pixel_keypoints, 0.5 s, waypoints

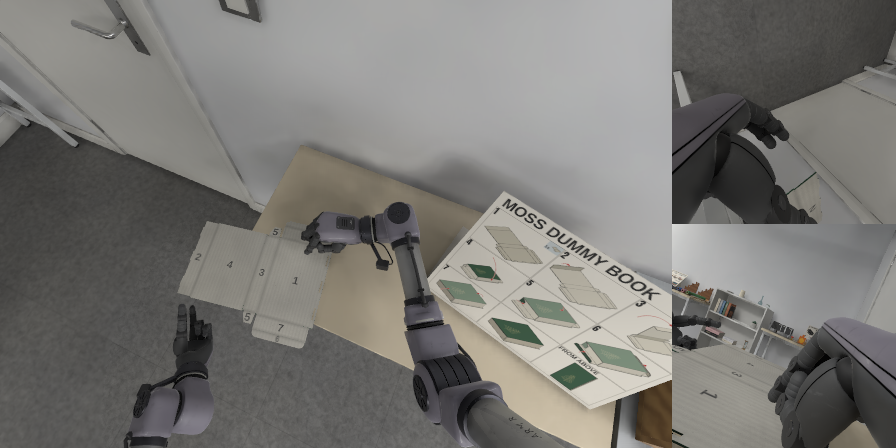R -65 60 782, -65 42 63, -76 -39 -52, 0, tips 21 44 80, 20 46 124, 5 44 74, -11 40 66, -27 38 60. L -354 204 774, -15 -96 25, 28 -29 -92, 82, tips 15 2 125, 25 -95 126, 5 -96 125, -11 -40 66, -27 -37 59. Base. Head -8 69. Camera 791, 0 -36 -93

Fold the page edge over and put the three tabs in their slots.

R505506502475538502468534502t501501500i500501500m500500500r500500500l500500500 L352708503349626526352627480t500479500i498521500m500521500r500500500l500500500 B500500500
